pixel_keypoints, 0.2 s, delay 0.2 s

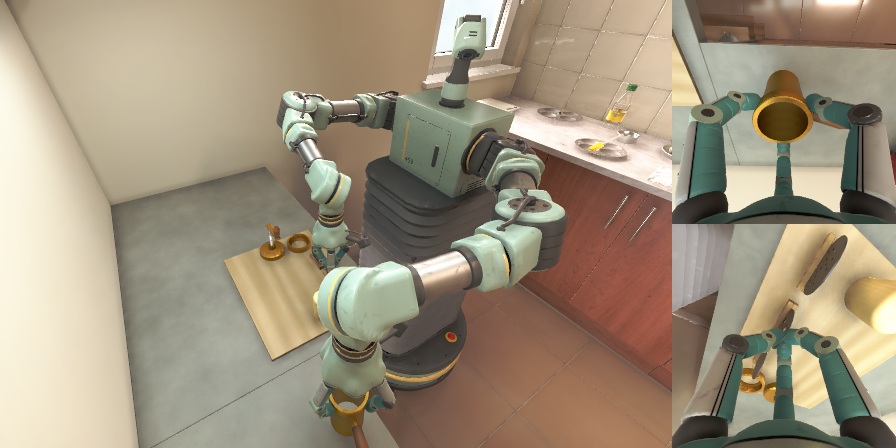R -14 108 835, -1 78 62, -85 32 -42, 0, tips 0 -9 146, 6 4 146, -6 4 146. L 22 277 514, -2 79 61, 90 28 -34, 58, tips 0 36 145, 32 -19 146, -33 -19 146. Base. Camera 668, 2 -79 -61

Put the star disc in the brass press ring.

R485458500490520479482522485t500511494i485491490m514491490 L516692499531766504495739494t500468486i459524476m540525475 B500500500
